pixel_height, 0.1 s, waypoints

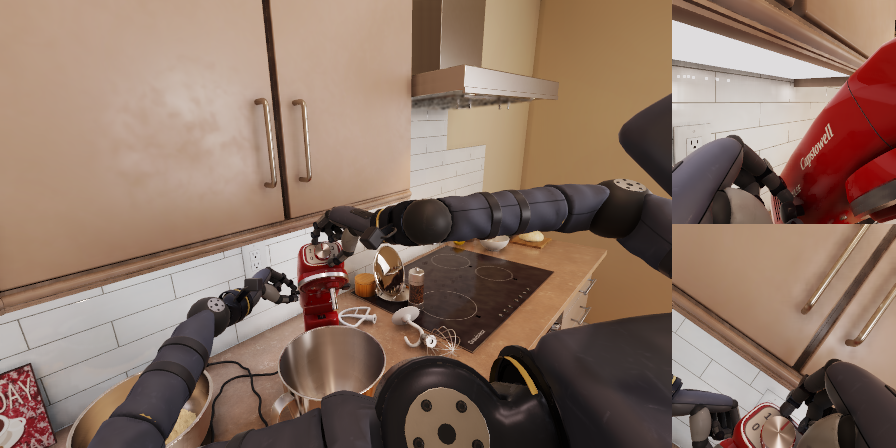R -36 219 582, -51 77 39, -56 -64 53, 25, tips 15 19 124, 15 75 126, 7 43 74, -10 40 66, -21 39 60. L -123 356 673, 66 58 47, 17 50 -85, 6, tips 15 -32 124, 16 -60 125, 6 -45 63, -10 -43 56, -22 -42 51. Camera 650, -2 28 96, 100 5 0

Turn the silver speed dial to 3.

R323248433512473463501t499500500m500501499r500500500l500500500 L292291294500500500494t501487496i502512496m500500500r500500500l501501500
